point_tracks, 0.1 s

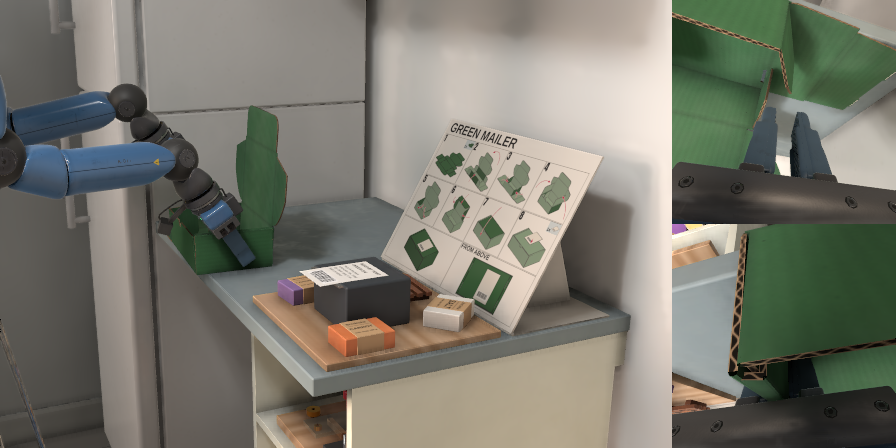R -171 59 1595, 49 77 42, -37 -25 89, 13. L -298 -74 1778, 49 73 48, -50 -22 84, 18. Base. Camera 1350, 0 -96 -27
0: (208.0, 204.5, 1.545)
1: (245.8, 257.1, 1.580)
2: (240.8, 252.1, 1.610)
10: (157.7, 142.7, 1.720)
11: (188.3, 185.5, 1.794)
12: (195.0, 189.0, 1.762)
base: (0.000, 0.000, 0.000)

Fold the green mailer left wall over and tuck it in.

0: (204.7, 204.4, 1.549)
1: (241.1, 256.1, 1.591)
2: (237.1, 252.4, 1.612)
10: (133.4, 144.6, 1.741)
11: (167.7, 185.8, 1.812)
12: (172.1, 188.7, 1.786)
